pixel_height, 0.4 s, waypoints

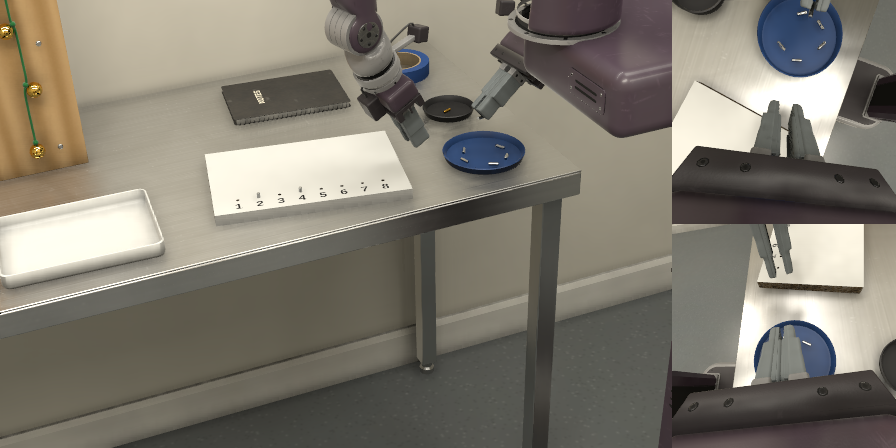R 188 765 1566, -68 64 -36, -46 0 89, 4. L 76 777 1514, 38 89 26, 50 5 -87, 14. Camera 855, -3 52 85, 100 6 0

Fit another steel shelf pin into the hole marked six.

R483106090500500500501 L469121072518505458500
